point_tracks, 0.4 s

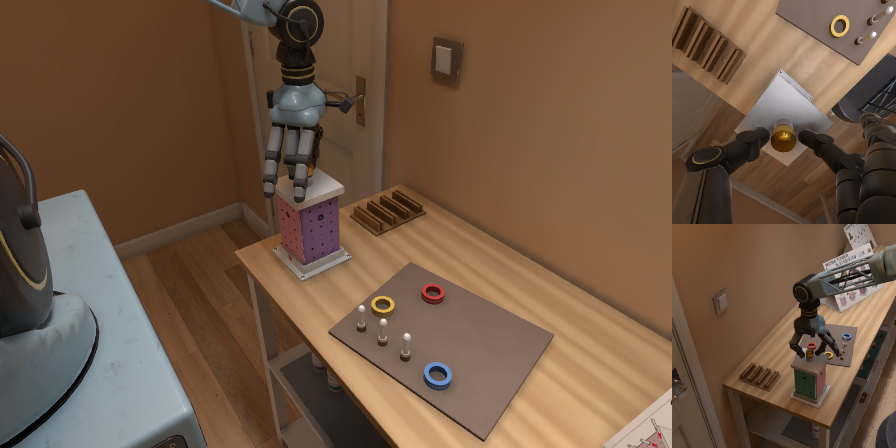R -63 -116 908, 3 82 57, -31 55 -77, 38, tips 0 -31 175, 30 105 171, 0 30 178, -30 105 172. Base. Camera 1474, -3 -82 -57
0: (299.7, 109.3, 0.839)
1: (309.0, 159.9, 0.930)
2: (298.6, 172.8, 0.886)
3: (0.000, -0.031, 0.175)
4: (0.030, 0.105, 0.171)
5: (0.000, 0.030, 0.178)
6: (-0.030, 0.105, 0.172)
base: (0.000, 0.000, 0.000)

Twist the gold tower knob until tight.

0: (299.8, 109.0, 0.840)
1: (304.8, 159.2, 0.934)
2: (303.1, 173.0, 0.884)
3: (0.000, -0.032, 0.176)
4: (0.030, 0.123, 0.158)
6: (-0.030, 0.123, 0.158)
